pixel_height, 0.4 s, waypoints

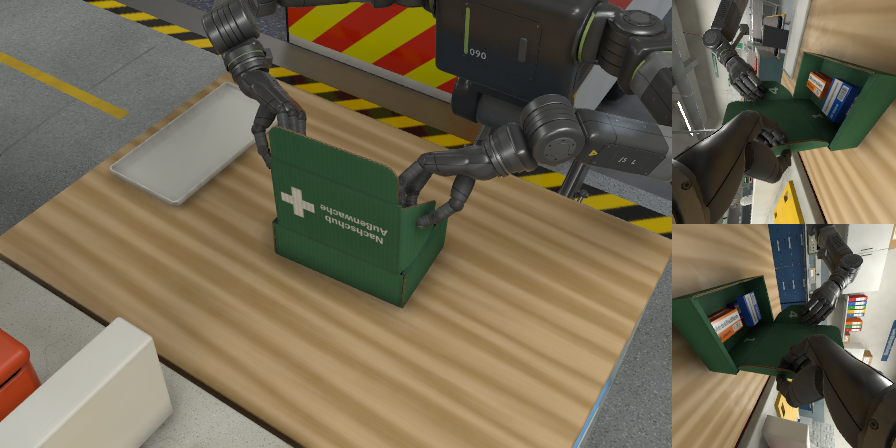R -101 772 905, -20 74 -64, 93 -7 -36, 2, tips 17 44 118, 21 58 121, 4 65 122, -12 69 121, -27 74 109. L 116 774 779, -45 74 -49, 78 6 -62, 1, tips 17 -45 117, 21 -59 122, 4 -64 122, -12 -69 120, -27 -78 109. Base. Camera 953, 0 71 71, 100 0 0

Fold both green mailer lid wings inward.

R285160182500532499498t499502501i500493501m501492501r500497500l499487500 L413211180500468500499t499498501i499507500m500506501r500501500l499501500
